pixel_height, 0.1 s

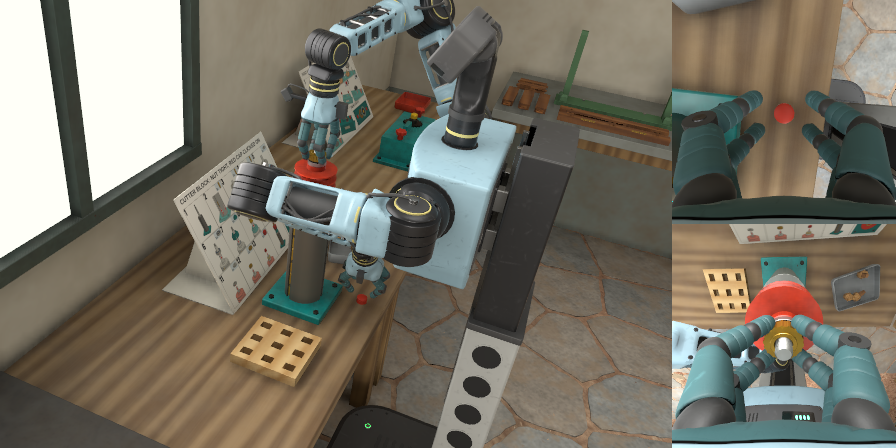R 22 563 1167, 0 100 0, 39 0 92, 14, tips 19 -15 130, 19 14 130, -19 15 130, -19 -15 130. L 166 901 1171, 12 91 40, 96 0 -28, 39, tips 19 27 131, 19 -27 131, -19 -28 131, -19 27 131. Base. Camera 954, 6 53 85, 99 -11 0

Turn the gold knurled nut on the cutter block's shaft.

R316153391500499500487t500506498i500490496m501490495r501511496 L363284053500500500501t500501500i500500500m500500500r500501500 B500500500
